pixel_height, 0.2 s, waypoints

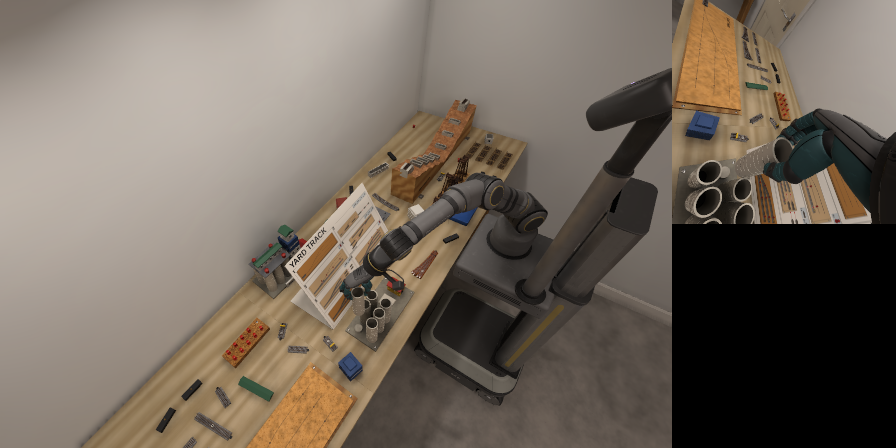R -7 852 467, 2 100 0, -99 2 -12, 30, tips 13 17 105, 18 59 106, 3 59 105. Base. Camera 1091, -6 76 65, 100 8 0

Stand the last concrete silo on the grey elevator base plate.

R355306174500497501486t501512498i500491498m500497499 B500500500
